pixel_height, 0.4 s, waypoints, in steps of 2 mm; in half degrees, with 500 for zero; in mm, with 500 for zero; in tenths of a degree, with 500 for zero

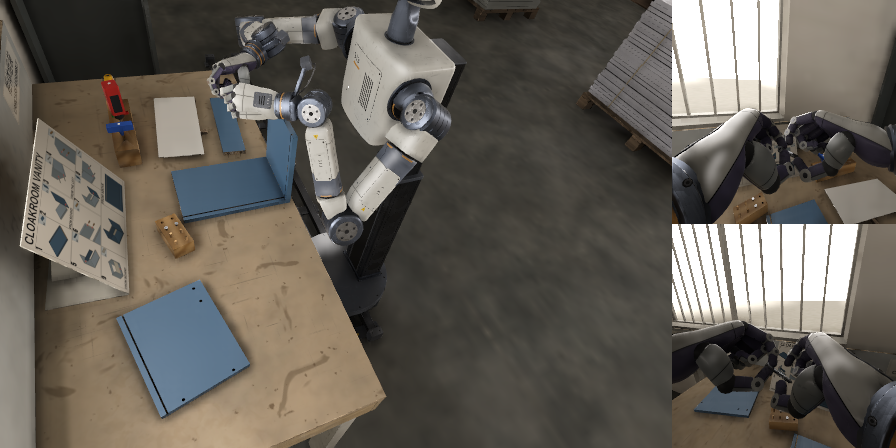R -165 626 873, 1 64 -77, -83 -42 -36, 13, tips 17 27 107, 17 67 108, 6 43 73, -10 40 63, -22 40 56. L -155 613 867, -59 60 54, 81 45 39, 0, tips 17 -36 106, 19 -53 108, 6 -45 63, -10 -43 56, -22 -41 51. Base. Camera 1888, 13 76 63, 99 -16 0

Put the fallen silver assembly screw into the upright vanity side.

R227098633500500500500t500500500i500500500m501500502r500500503l500500504 L230098637499500499500t500495498i501506497m500500500r500500500l501501501 B500499500
